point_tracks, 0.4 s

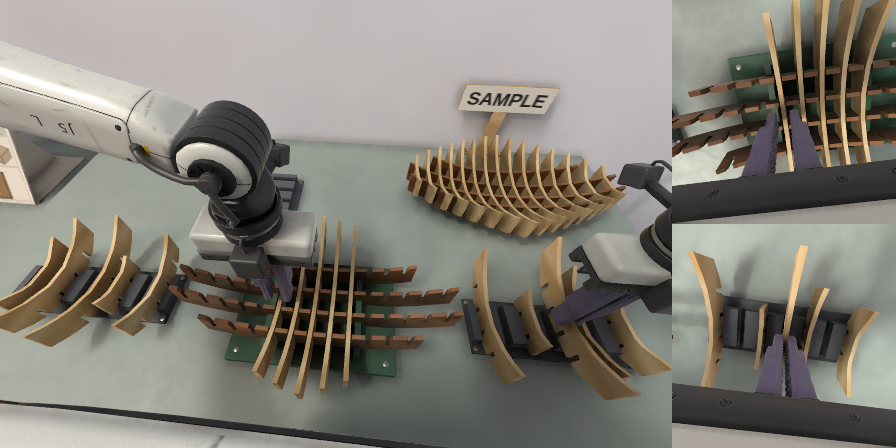R 336 133 404, 0 62 78, 100 7 -6, 5. L -89 102 429, 0 62 78, 100 7 -5, 17. Base. Camera 470, 0 -63 -78
0: (637.1, 275.1, 0.310)
1: (558.0, 313.9, 0.404)
2: (576.0, 315.5, 0.403)
10: (261.1, 245.7, 0.335)
11: (289.0, 290.4, 0.428)
12: (265.4, 288.5, 0.430)
base: (0.000, 0.000, 0.000)

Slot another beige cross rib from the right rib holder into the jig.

0: (650.0, 238.3, 0.262)
1: (559.1, 292.4, 0.356)
2: (575.5, 293.8, 0.355)
10: (199.1, 216.7, 0.301)
11: (244.0, 272.0, 0.394)
12: (218.5, 270.0, 0.396)
